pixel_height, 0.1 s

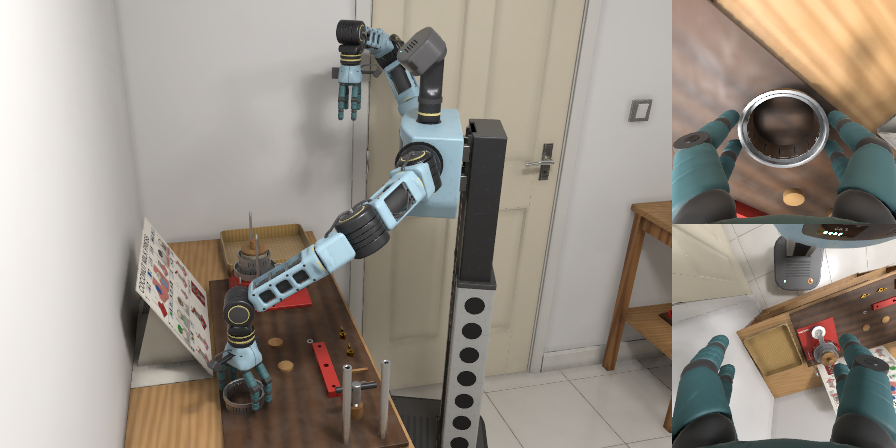R 45 441 1837, 0 100 0, -13 0 -99, 112, tips 19 -66 131, 19 66 131, -19 66 131, -19 -66 131. L -198 922 1162, 0 100 0, -77 0 64, 92, tips 19 53 131, 19 -55 131, -19 -57 132, -19 55 131. Base. Camera 967, 0 40 92, 100 -1 0

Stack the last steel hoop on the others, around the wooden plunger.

R349109526500500500500 L243390045500500500489t500496500i500506500m500507499r500494500
